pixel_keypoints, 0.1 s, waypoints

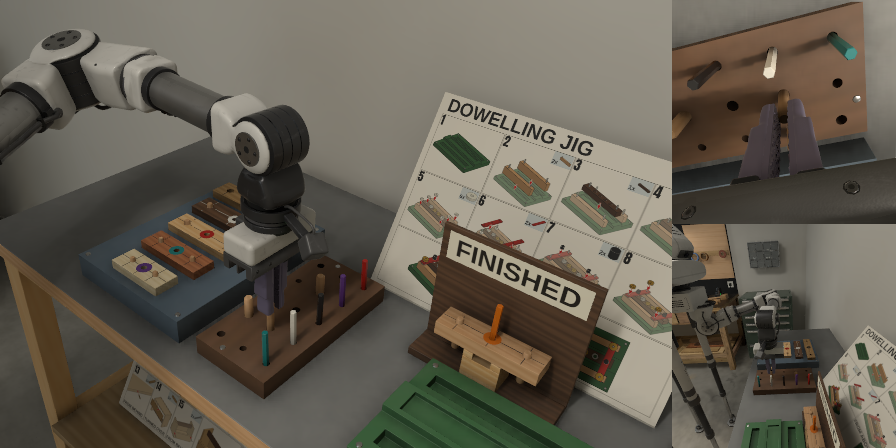R -83 97 813, -6 84 54, -63 39 -67, 8. Base. Camera 571, 5 -84 -54

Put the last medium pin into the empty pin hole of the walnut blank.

R436478495440594491429605498 B500500500
